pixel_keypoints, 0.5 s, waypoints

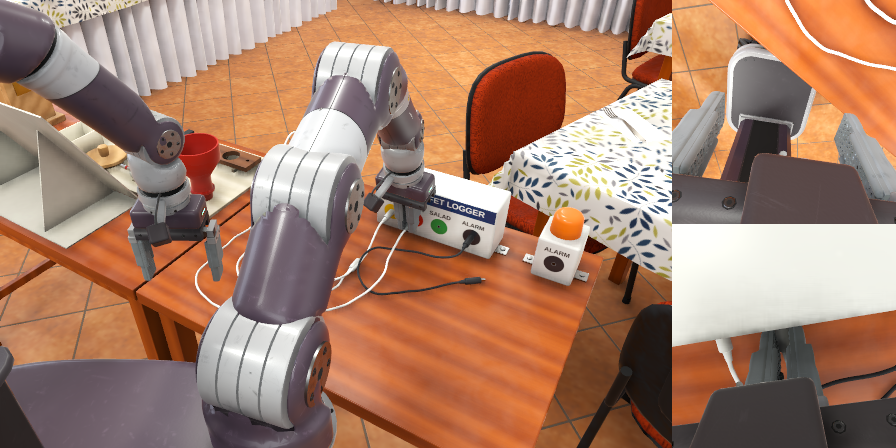R 137 -4 1054, 15 66 74, 85 29 -44, 10. L -232 69 844, 2 81 59, 100 1 -4, 94. Base. Camera 674, -2 -81 -59

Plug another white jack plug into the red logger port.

R571421512570486509579491513 L332469500384567500311565500 B500500500
